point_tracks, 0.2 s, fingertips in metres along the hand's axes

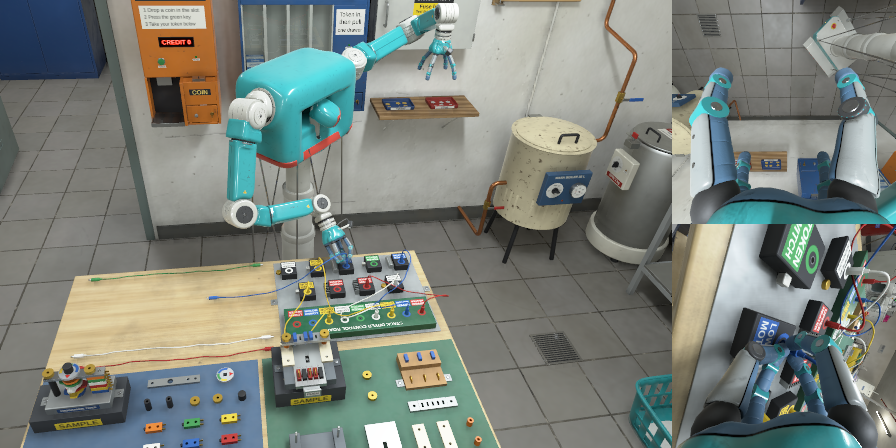R 30 129 1860, 43 90 -1, -22 9 -97, 1, tips 0 -1 120, 12 0 121, 0 14 121, -6 0 122. L 381 -574 2004, -4 80 60, -59 47 -66, 126, tips 0 73 123, 73 0 123, 0 -73 123, -73 0 123. Base. Camera 1267, 4 -80 -60
0: (328.8, 228.7, 1.861)
1: (344.1, 259.2, 1.870)
2: (342.9, 260.2, 1.849)
3 thumb: (0.000, -0.001, 0.120)
4 index: (0.012, 0.000, 0.121)
5 middle: (0.000, 0.014, 0.121)
6 ring: (-0.006, 0.000, 0.122)
10: (441.1, 38.9, 1.932)
11: (426.7, 76.5, 1.956)
12: (444.6, 65.6, 2.053)
13 thumb: (0.000, 0.073, 0.123)
14 index: (0.073, 0.000, 0.123)
15 middle: (0.000, -0.073, 0.123)
16 ring: (-0.073, 0.000, 0.123)
base: (0.000, 0.000, 0.000)

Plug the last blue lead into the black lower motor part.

0: (328.9, 228.6, 1.861)
1: (344.6, 258.9, 1.875)
2: (342.7, 260.3, 1.843)
3 thumb: (0.000, -0.020, 0.123)
4 index: (0.020, 0.000, 0.122)
5 middle: (0.000, 0.020, 0.122)
6 ring: (-0.019, 0.000, 0.122)
10: (441.1, 39.0, 1.932)
11: (426.7, 76.5, 1.956)
12: (444.5, 65.7, 2.053)
